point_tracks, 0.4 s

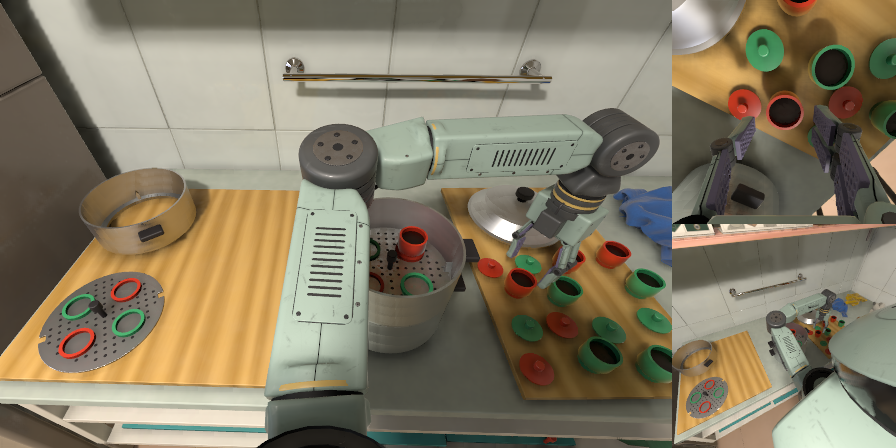R 362 71 589, 0 73 69, 51 59 -62, 63. Base. Camera 559, 0 -72 -69
0: (563.5, 212.9, 0.507)
1: (511.9, 247.1, 0.615)
2: (552.3, 277.3, 0.564)
base: (0.000, 0.000, 0.000)

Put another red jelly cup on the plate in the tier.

0: (560.9, 218.9, 0.515)
1: (510.8, 251.6, 0.624)
2: (550.5, 281.6, 0.572)
